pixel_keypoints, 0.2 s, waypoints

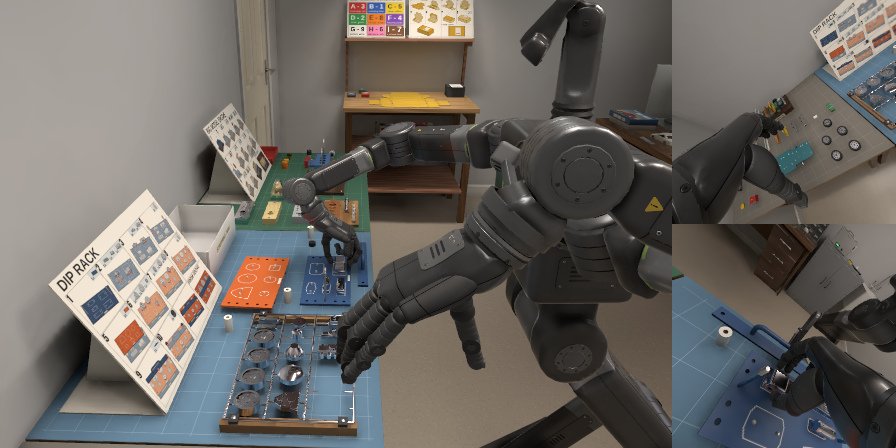R 12 93 1371, 0 91 42, 100 2 -3, 36, tips 15 21 124, 24 72 125, 7 72 126, -10 41 66, -21 40 60. L 73 125 490, -1 91 42, 100 2 -3, 96, tips 15 12 123, 21 -106 124, 4 -106 125, -13 -107 122, -28 -104 102. Base. Camera 687, 0 -91 -42

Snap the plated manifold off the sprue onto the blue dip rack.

R503485498493548498514547498t500500500i500500500m500500500r500500500l500500500 L585527499637698499515694499 B500501500
